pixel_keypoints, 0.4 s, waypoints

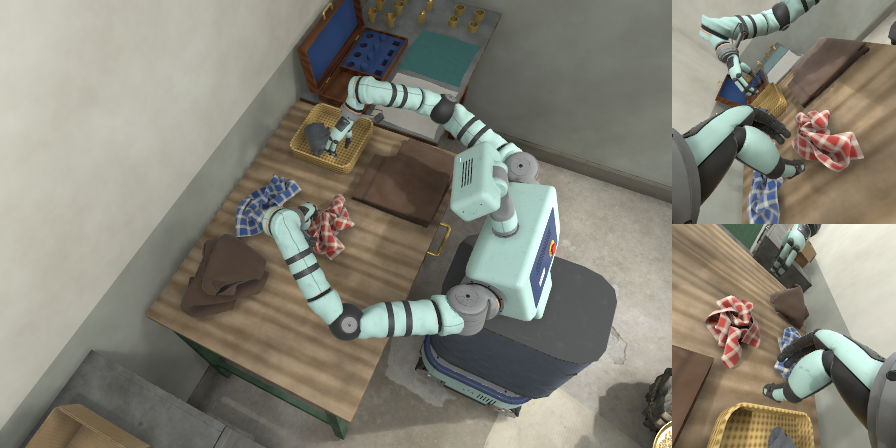R 14 -230 1493, 2 51 86, -77 56 -32, 35, tips 13 15 105, 18 63 105, 3 63 105. L -73 2 1359, 7 46 89, -35 84 -41, 35, tips 13 -15 105, 18 -63 106, 4 -63 106. Base. Camera 2148, -5 -50 -86

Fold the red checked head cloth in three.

R509370485515401486505415488t500500499i500500500m500500500 L466481499467524497475504496t500500500i500500500m500500500
